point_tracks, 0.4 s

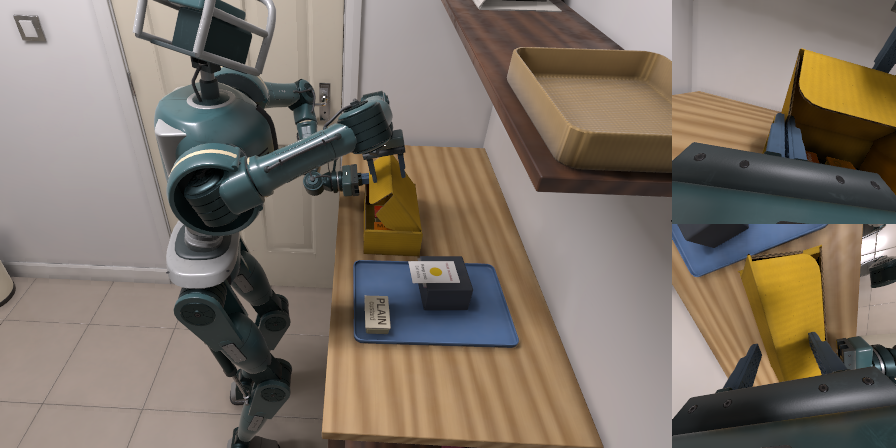R 144 -134 1294, 23 76 60, -97 16 17, 66. L 140 -142 1434, 99 -9 -6, 1 60 -80, 2. Base. Camera 1750, 2 -78 -62
0: (380.1, 135.6, 1.221)
1: (403.4, 171.3, 1.286)
2: (372.1, 176.8, 1.301)
10: (341.8, 180.0, 1.441)
11: (381.5, 178.0, 1.425)
12: (380.9, 174.2, 1.443)
base: (0.000, 0.000, 0.000)

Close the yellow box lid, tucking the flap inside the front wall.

0: (386.6, 142.1, 1.230)
1: (409.2, 177.3, 1.295)
2: (377.9, 182.6, 1.310)
10: (342.2, 179.6, 1.440)
11: (382.0, 177.9, 1.426)
12: (381.4, 174.2, 1.443)
